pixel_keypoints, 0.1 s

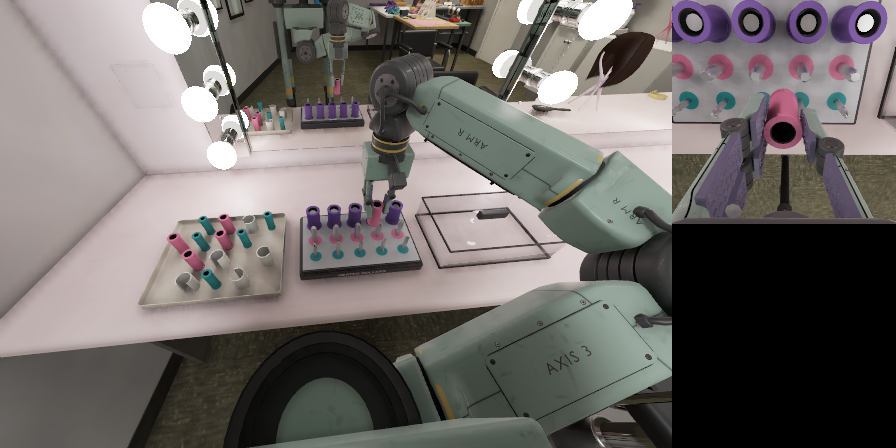R 94 -40 511, 0 66 75, 99 -7 7, 28. Base. Head -6 49. Camera 534, 0 -66 -75

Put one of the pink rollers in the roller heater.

R572398527551466524567464523 B500500500
